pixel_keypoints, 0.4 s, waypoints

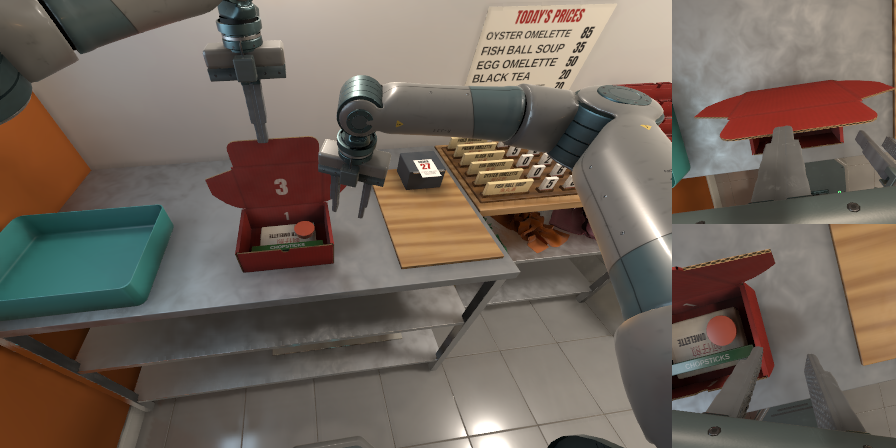R 29 -36 656, -4 56 82, 96 25 -13, 50. L -154 -186 596, 0 68 73, 99 -10 9, 0. Base. Head -7 46. Camera 1430, 0 -70 -72

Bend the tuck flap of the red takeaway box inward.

R532388491508449482537448507 L419331561436410550424411550 B500500500
